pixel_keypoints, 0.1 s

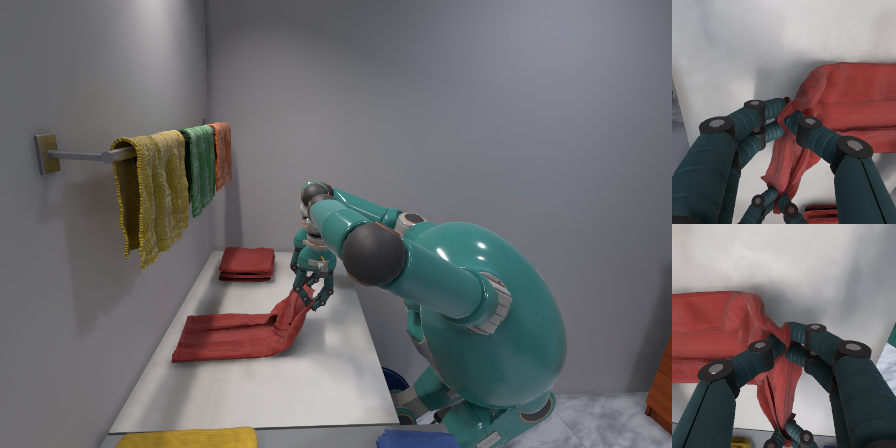R -82 154 1028, -12 96 24, 97 6 22, 0, tips 0 -6 146, 12 7 147, -12 8 147. L -58 188 900, -13 94 32, -98 -6 -21, 0, tips 0 9 146, 12 -6 147, -12 -6 147. Base. Camera 1356, 6 -96 -29

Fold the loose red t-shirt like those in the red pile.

R469519498462581498469581498t500528482i500478488m500477487 L476546497466613497474614497t500472482i500522488m500524487 B500500500
